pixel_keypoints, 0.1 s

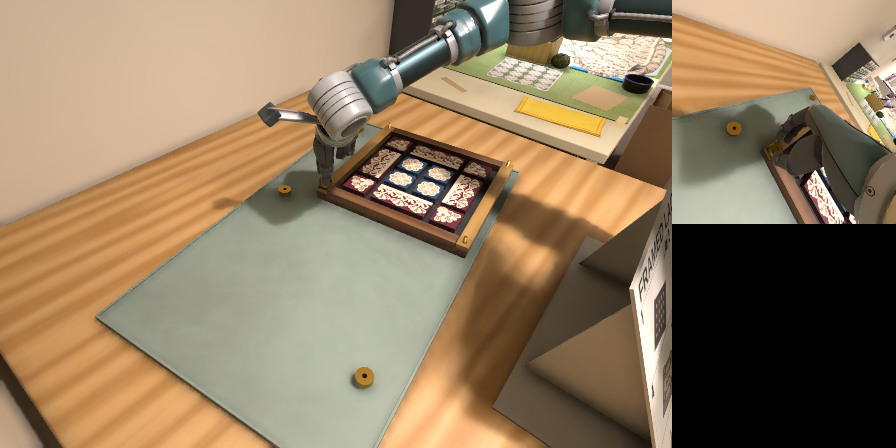R -20 -96 798, -4 72 69, -2 -69 72, 19, tips 15 31 124, 24 64 125, 6 67 124, -10 43 56, -22 42 51. Base. Camera 522, 3 -75 -66

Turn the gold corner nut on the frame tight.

R492338500496433500484413499t500495500i500504500m500505501r500499501l501500501
